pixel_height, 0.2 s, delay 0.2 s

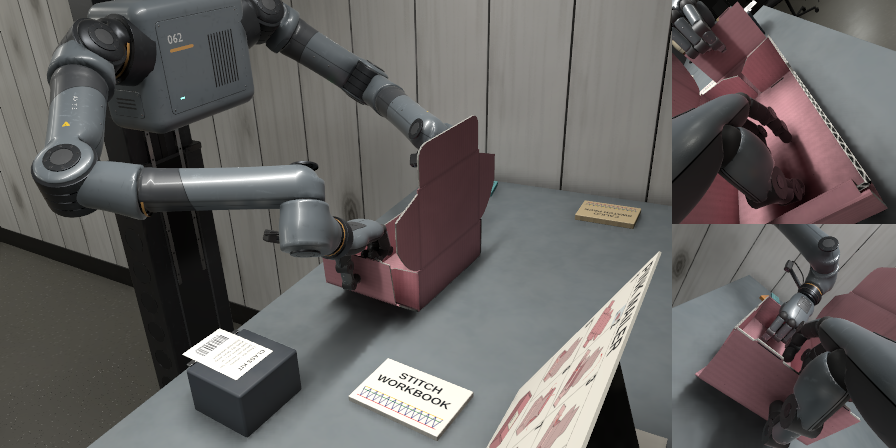R 10 537 944, 21 94 25, 57 -33 75, 30, tips 17 13 108, 27 76 109, 6 44 75, -13 41 67. L 126 608 1122, -1 100 0, 58 0 81, 28, tips 16 -15 123, 26 -76 125, 6 -44 74, -13 -40 67. Base. Camera 627, -4 43 90, 100 8 0

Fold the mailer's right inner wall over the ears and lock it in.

R385246104492500506496t500504499i500500500m500500500r500499500 L422257003501500500505t501499500i501488501m500500500r500500500 B500500501
